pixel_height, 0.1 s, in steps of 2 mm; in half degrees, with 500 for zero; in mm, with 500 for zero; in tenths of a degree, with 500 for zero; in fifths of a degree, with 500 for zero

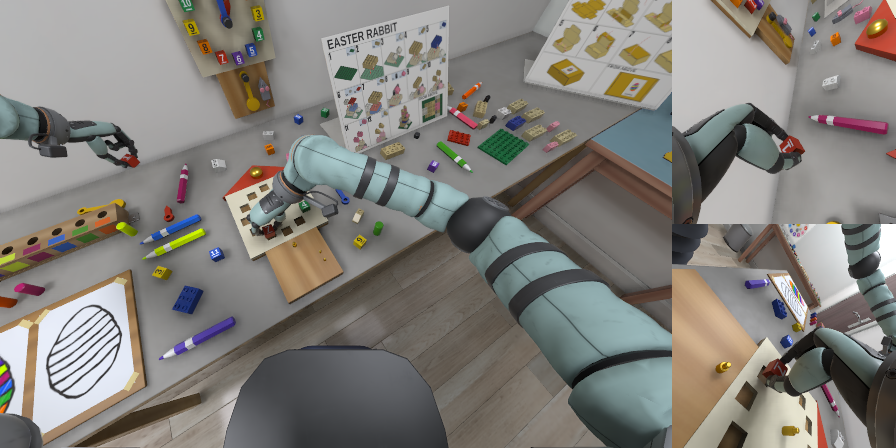R -148 432 232, -22 97 6, -85 -15 -51, 9, tips 13 24 105, 13 53 105, 6 38 52. L -484 379 393, -1 100 0, -33 0 -95, 9, tips 13 -23 104, 13 -52 105, 6 -37 54. Base. Head 0 45. Camera 1235, 0 87 50, 100 0 0

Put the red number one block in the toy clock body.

R267229402500500500491t500510498i501491497m500500501 L139159426500500499491t501491498i501509497m500500499 B500500500 E499500
